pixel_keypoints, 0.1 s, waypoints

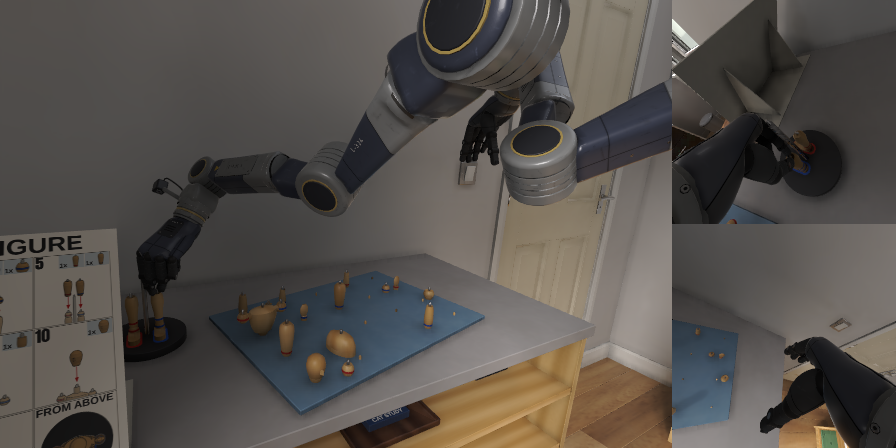R 322 -148 823, -4 97 22, -19 -22 96, 96, tips 15 -12 123, 21 106 124, 4 106 125, -13 107 122, -28 104 102. L -341 121 694, -18 95 26, 32 -20 93, 0, tips 15 -37 124, 17 -54 125, 6 -44 67, -9 -40 59, -21 -40 53. Base. Camera 394, 4 -97 -22

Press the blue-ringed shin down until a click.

R647318500655403500626399500 L324505498325589500317595500t500502500i500499500m500500501r500500501l500501500 B501500500
